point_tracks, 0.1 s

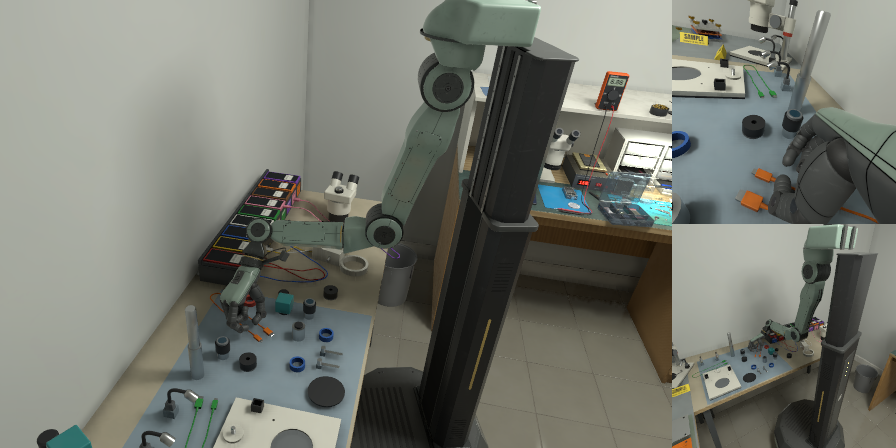R -231 281 1370, 22 94 26, -69 34 -64, 5, tips 22 39 129, 24 74 131, 8 52 90, -13 49 80. Base. Camera 1745, 6 -85 -52
0: (238.2, 286.6, 1.339)
1: (253.6, 324.6, 1.378)
2: (246.2, 329.0, 1.362)
3: (0.022, 0.039, 0.129)
4: (0.024, 0.074, 0.131)
5: (0.008, 0.052, 0.090)
6: (-0.013, 0.049, 0.080)
base: (0.000, 0.000, 0.000)

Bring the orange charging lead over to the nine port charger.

0: (239.3, 291.8, 1.343)
1: (254.6, 329.6, 1.383)
2: (247.2, 334.0, 1.366)
3: (0.022, 0.038, 0.129)
5: (0.008, 0.052, 0.089)
